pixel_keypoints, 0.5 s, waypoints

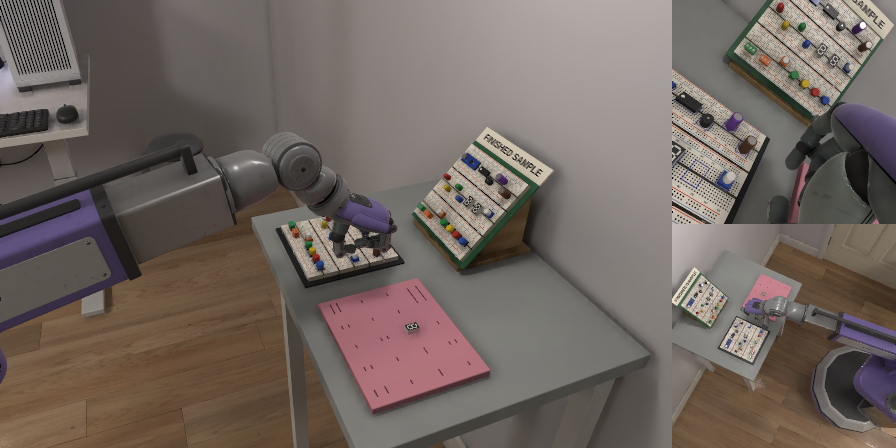R 46 47 870, 3 81 58, 95 -21 24, 10, tips 17 27 104, 18 68 105, 6 36 86, -9 31 76, -18 32 68. Camera 1379, -1 -83 -56

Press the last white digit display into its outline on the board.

R577523374560627379582618383t500500500i500500500m500500500r500500501l501500503
